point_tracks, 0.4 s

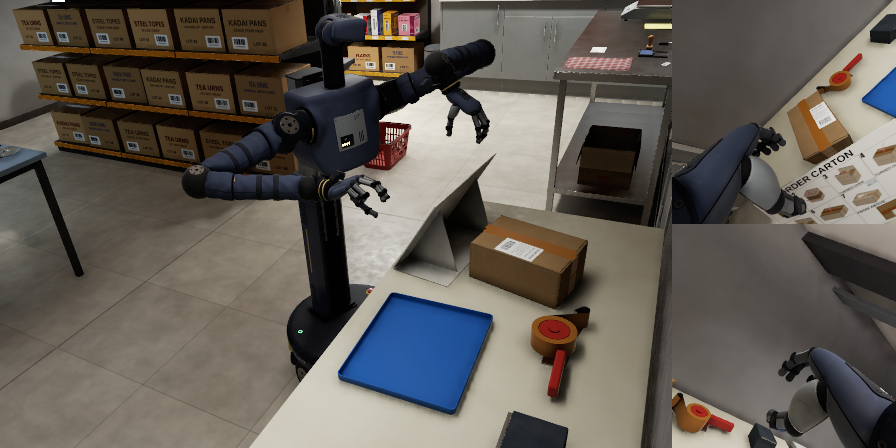R 111 -50 1468, 73 64 -24, 32 -63 -71, 50, tips 15 14 124, 24 79 126, 6 79 126, -10 40 66, -21 39 60. L 379 -262 1662, 6 84 54, -82 -27 51, 80, tips 15 1 125, 21 -94 126, 4 -94 126, -13 -94 122, -27 -93 108. Base. Camera 1786, -9 -87 -49
0: (343.4, 175.5, 1.496)
1: (372.4, 212.5, 1.493)
2: (382.4, 195.0, 1.443)
3: (0.015, 0.014, 0.124)
4: (0.024, 0.079, 0.126)
5: (0.006, 0.079, 0.126)
6: (-0.010, 0.040, 0.066)
7: (-0.021, 0.039, 0.060)
10: (465.8, 95.5, 1.597)
11: (447.8, 131.3, 1.688)
12: (479.3, 137.7, 1.637)
13: (0.015, 0.001, 0.125)
14: (0.021, -0.094, 0.126)
15: (0.004, -0.094, 0.126)
16: (-0.013, -0.094, 0.122)
17: (-0.027, -0.093, 0.108)
base: (0.000, 0.000, 0.000)

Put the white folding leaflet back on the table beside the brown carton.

done
